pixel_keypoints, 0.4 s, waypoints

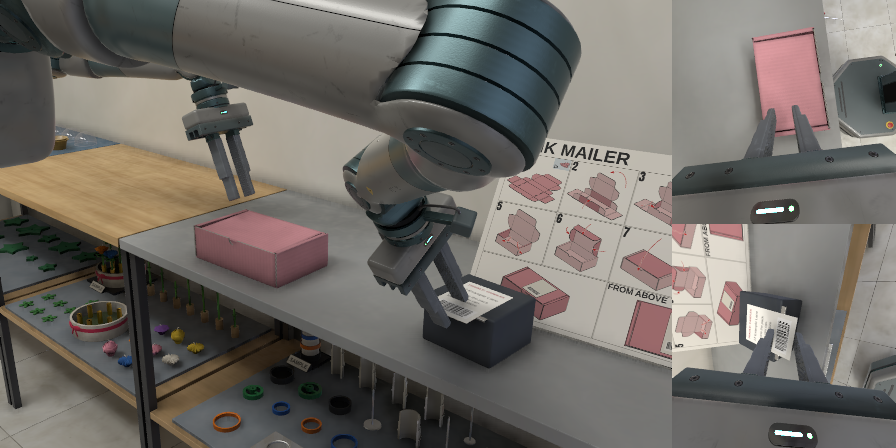R 155 112 920, 40 65 65, -60 72 -35, 35. L -184 -62 1290, 30 95 6, -64 25 -73, 28. Base. Camera 492, 1 -94 -33

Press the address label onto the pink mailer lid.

R587516496620587492609609502 L385360499394454498414446501 B500500499
